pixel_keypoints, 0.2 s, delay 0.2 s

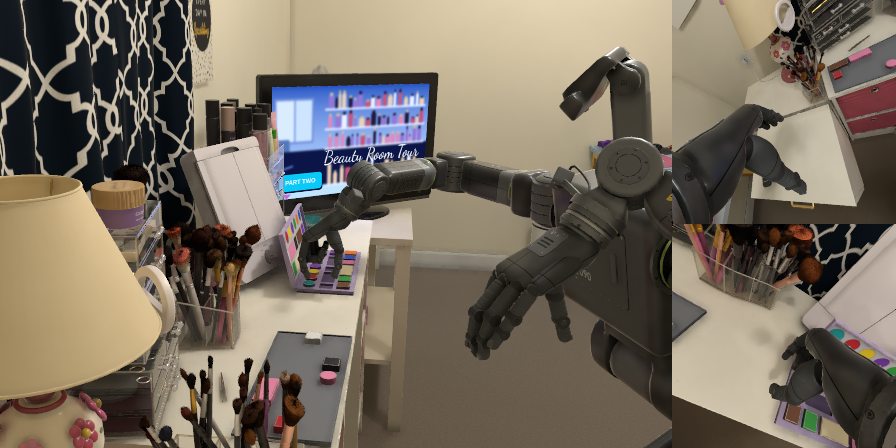R -33 105 1458, 3 99 11, -99 2 11, 28, tips 15 17 124, 15 77 125, 6 43 74, -10 40 66, -21 39 59. L 217 133 793, -2 96 28, 97 -4 24, 96, tips 15 12 123, 21 -106 124, 4 -106 125, -13 -107 122, -28 -104 102. Camera 568, 3 -96 -28

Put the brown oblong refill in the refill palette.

R473508436487597430460596431t500500500i500500500m500500500r500500500l500500500 L692522500
